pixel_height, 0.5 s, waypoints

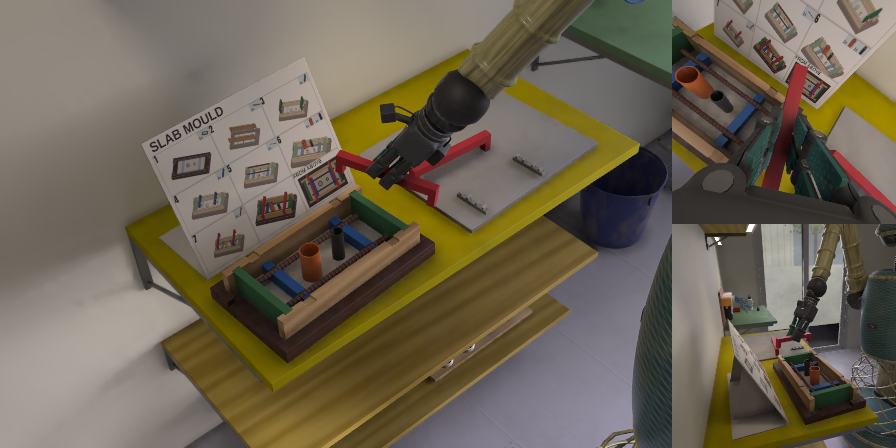R 18 995 1205, -52 81 27, 45 0 89, 16. Base. Camera 1141, -5 68 73, 100 7 0

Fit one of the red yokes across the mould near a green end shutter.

R357190134489541487484 B500500500
